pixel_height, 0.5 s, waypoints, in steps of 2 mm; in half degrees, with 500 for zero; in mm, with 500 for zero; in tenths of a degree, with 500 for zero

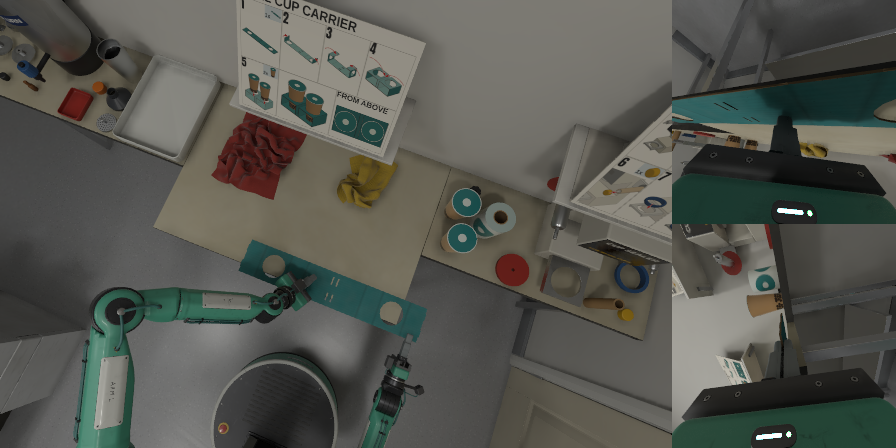R 245 1190 -153, 37 0 93, -1 100 0, 2. L -74 1174 38, 56 71 43, -62 1 79, 0. Base. Camera 1973, 0 98 19, 100 0 0

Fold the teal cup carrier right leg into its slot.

R409337405488500471498 L311278398500500500500 B500500500
